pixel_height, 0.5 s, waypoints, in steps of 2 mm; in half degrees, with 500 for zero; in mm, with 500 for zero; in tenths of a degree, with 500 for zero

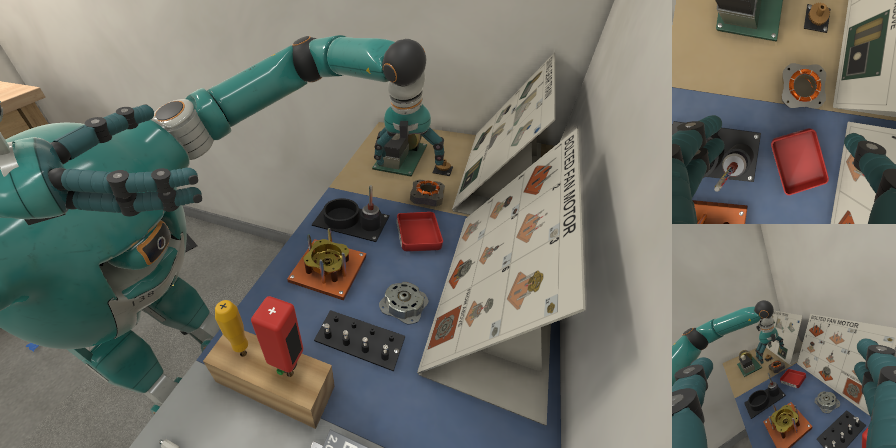R -196 174 334, 82 9 57, 55 16 -82, 126, tips 0 -75 146, 12 74 147, -12 74 147. L 137 424 697, 15 95 27, 95 -5 -32, 111, tips 0 65 145, 12 -64 146, -12 -64 146. Base. Camera 1387, -4 66 75, 100 6 0

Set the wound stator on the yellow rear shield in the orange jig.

R158146606 L428166451517572494500t500500500m500500500 B500500500
